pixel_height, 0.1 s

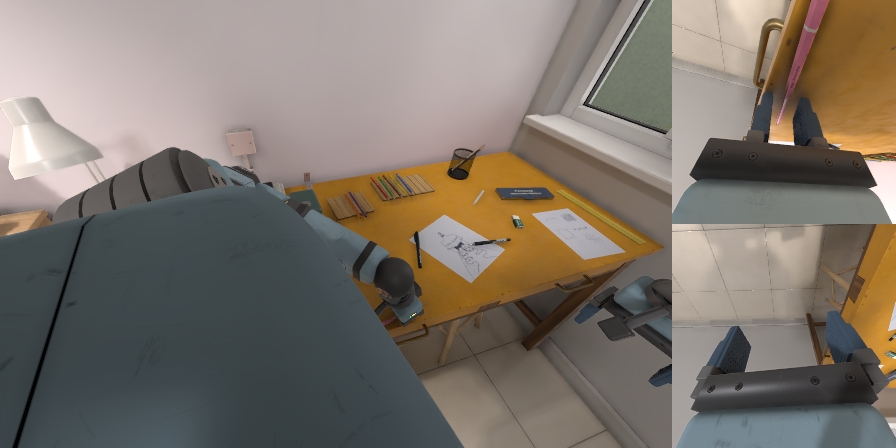R 446 420 189, 0 100 0, -43 0 90, 94. L 158 583 337, 29 95 15, -46 0 89, 28. Camera 602, 0 67 74, 100 0 0

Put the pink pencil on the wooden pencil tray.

L402310018500500499472
